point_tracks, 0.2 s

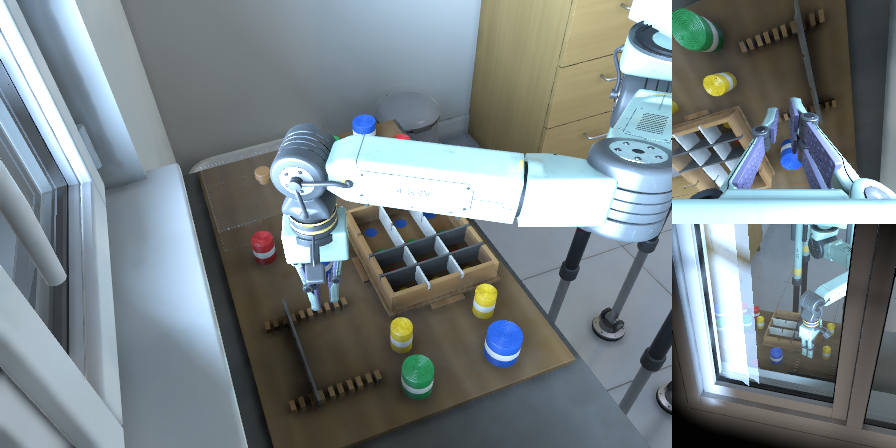R -17 99 831, 8 70 71, -100 7 4, 14. Base. Camera 781, -7 -71 -70
0: (315.1, 234.5, 0.746)
1: (334.8, 289.3, 0.830)
2: (312.0, 290.8, 0.832)
base: (0.000, 0.000, 0.000)

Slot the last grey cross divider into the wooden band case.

0: (291.7, 252.2, 0.727)
1: (313.2, 305.0, 0.814)
2: (290.3, 310.6, 0.810)
